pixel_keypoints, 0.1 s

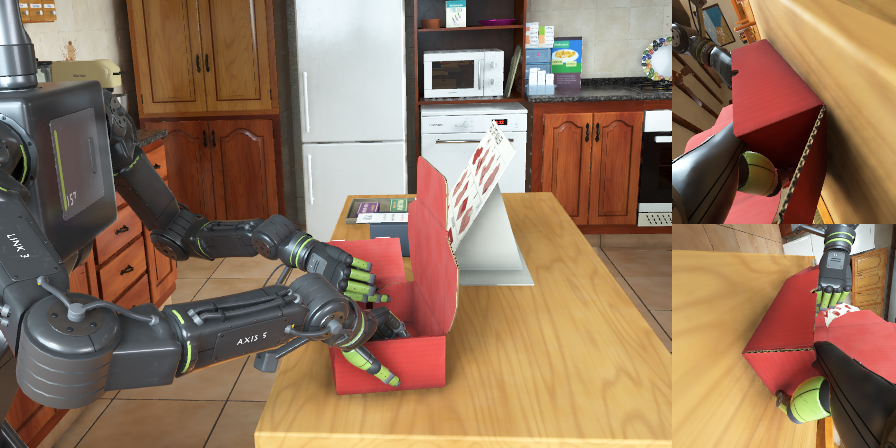R 79 217 1066, 62 73 28, -4 -33 94, 5, tips 14 42 122, 21 61 124, 4 63 124, -12 64 121, -28 65 109. L 79 122 1283, 94 29 17, -9 -27 96, 0, tips 15 -39 124, 16 -52 126, 6 -45 63, -10 -43 56, -22 -42 51. Base. Camera 518, -4 -96 -27

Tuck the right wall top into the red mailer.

R503656504555750506554738501t503513495i499495499m500497499r500499500l500499500 L479580501544606502546612502t500503500i499497500m500500500r500500500l501500500 B500500500
